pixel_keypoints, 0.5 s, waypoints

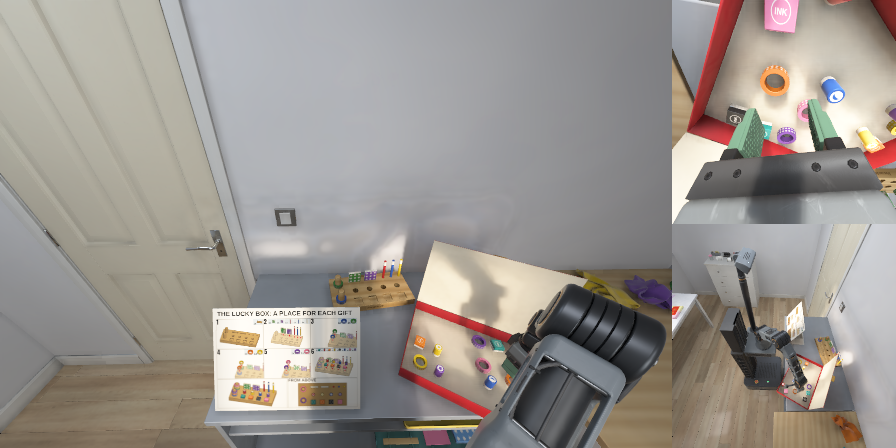R 544 425 672, 0 84 54, -94 18 -29, 55. Base. Camera 808, 0 -85 -53

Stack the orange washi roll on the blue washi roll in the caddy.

R703687503693713501675726502 B500500500
